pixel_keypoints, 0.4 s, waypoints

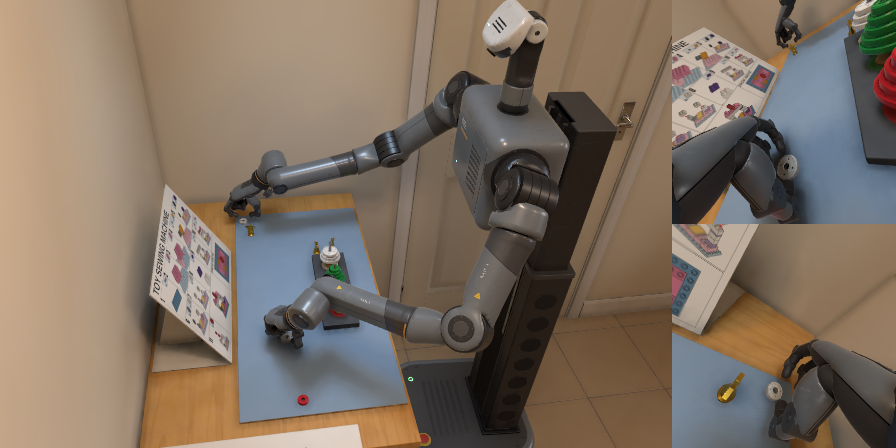R -293 -25 1865, -2 77 63, -99 -9 8, 18, tips 17 22 108, 26 70 109, 6 44 75, -13 40 67. L -128 290 1497, -2 78 62, 72 45 -54, 25, tips 17 -18 108, 26 -74 109, 6 -44 75, -13 -40 67. Base. Camera 1181, 2 -78 -63

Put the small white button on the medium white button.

R405441500413488500404486500t500500500i500500501m500500500r500500500 L448623504454677505445665502t501495500i500508500m500500500r500500500 B499500500
